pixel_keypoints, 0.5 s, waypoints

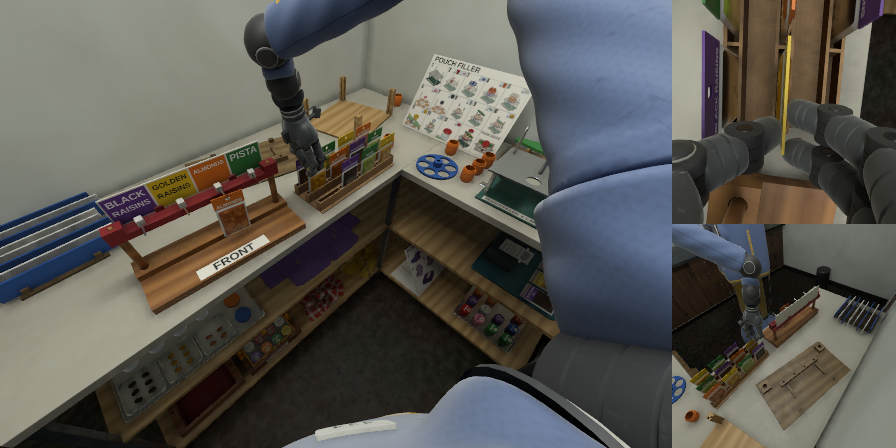R -79 -173 838, 15 56 81, 71 51 -49, 0, tips 0 -12 177, 15 10 179, -15 10 179. Base. Camera 635, 0 -68 -74

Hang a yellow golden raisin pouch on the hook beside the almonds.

R459341441468392448472396447t500508496i500495497m500494497 B500500500
